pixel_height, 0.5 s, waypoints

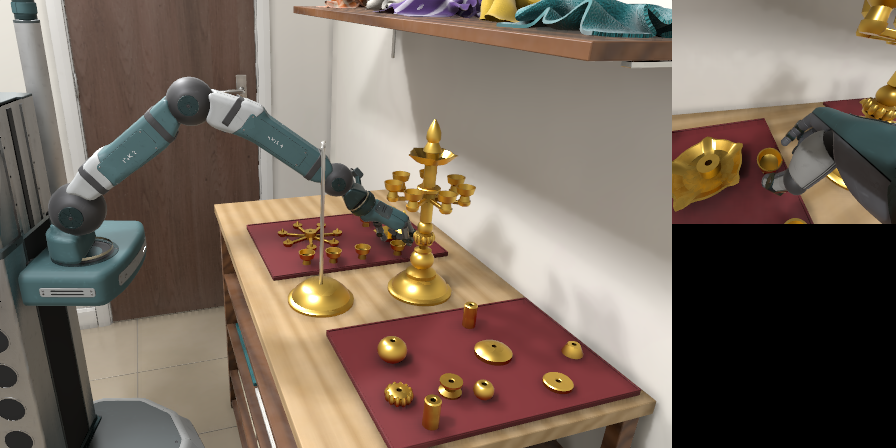R 165 562 1253, 22 87 45, 91 -1 -42, 33, tips 15 14 124, 15 80 125, 6 44 74. Base. Camera 619, 1 39 92, 100 -3 0

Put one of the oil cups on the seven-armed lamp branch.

R397242043500499500486t500509500i500491500m500500500
